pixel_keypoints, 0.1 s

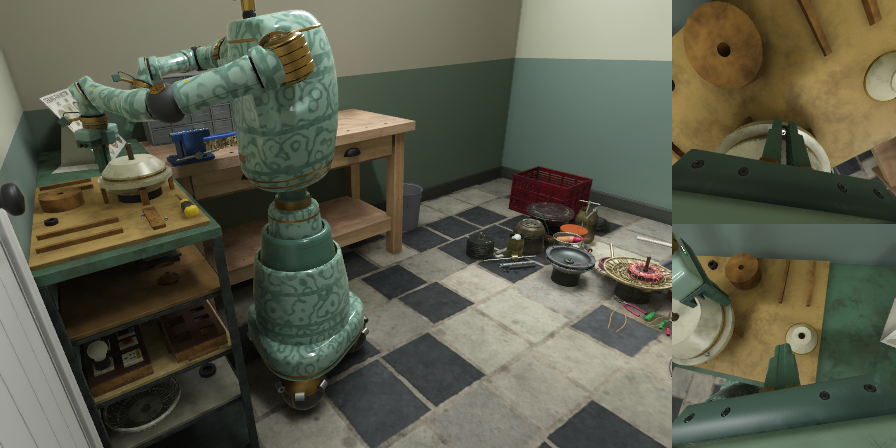R -680 -315 1352, -30 95 -7, -81 -22 55, 0. L -671 -162 1199, -2 90 43, 23 -42 88, 8. Base. Camera 1237, -5 -91 -42

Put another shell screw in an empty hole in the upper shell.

R306305500 L261354500275414504266419497 B500500500
